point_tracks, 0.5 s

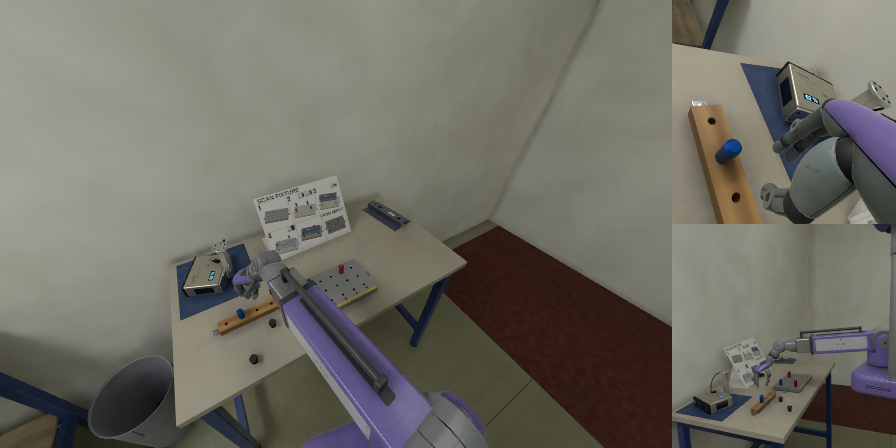R -309 247 850, 0 77 64, -92 -25 30, 33, tips 15 24 122, 24 72 123, 6 71 123, -8 32 78, -18 32 70. Base. Head -16 39. Camera 840, 0 -77 -63
0: (238.6, 271.4, 0.773)
1: (253.5, 295.6, 0.842)
2: (241.3, 290.6, 0.858)
3: (0.015, 0.024, 0.122)
4: (0.024, 0.072, 0.123)
5: (0.006, 0.071, 0.123)
6: (-0.008, 0.032, 0.078)
7: (-0.018, 0.032, 0.070)
base: (0.000, 0.000, 0.000)
head: (-0.285, 0.686)

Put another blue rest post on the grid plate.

0: (231.1, 276.4, 0.760)
1: (248.2, 298.4, 0.835)
2: (233.0, 298.0, 0.836)
6: (-0.008, 0.031, 0.077)
7: (-0.018, 0.032, 0.071)
